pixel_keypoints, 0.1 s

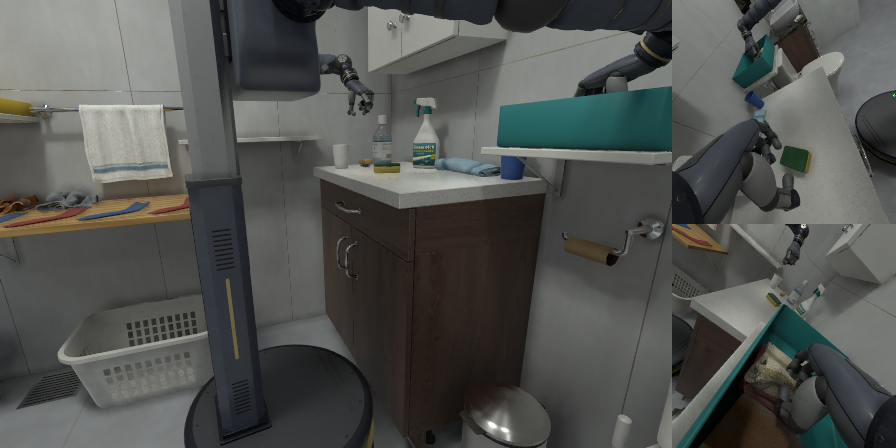R 510 -199 672, -3 90 43, -32 -42 85, 0, tips 17 37 105, 18 58 107, 6 45 62, -10 43 56, -22 42 51. L 86 -396 1222, 4 97 26, -62 -18 76, 24, tips 17 -20 106, 16 -75 108, 6 -43 74, -10 -40 66, -22 -39 59. Base. Camera 1000, -3 -97 -26

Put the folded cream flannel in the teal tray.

R772254497754354498745351498t501510495i502490495m500500500r500500500l500500500 L521287500517340504527338497t500500501i500500500m500500500r500500500l500500500 B500500500
